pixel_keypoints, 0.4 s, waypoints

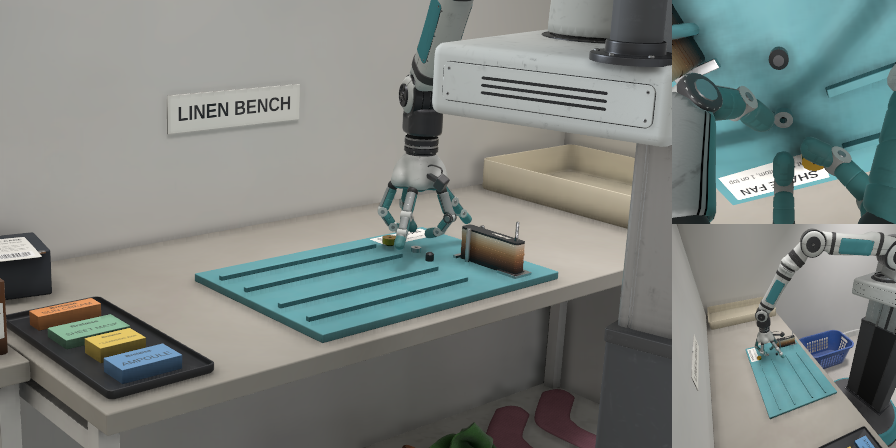R 144 19 2003, -3 96 26, -80 -18 57, 30, tips 0 -26 133, 113 -37 129, 13 18 133, -13 18 133, -113 -37 129. Camera 596, 3 -96 -27

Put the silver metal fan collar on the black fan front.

R582419500590520501568512499t500504500i500500499m499500500r501500500l500500500
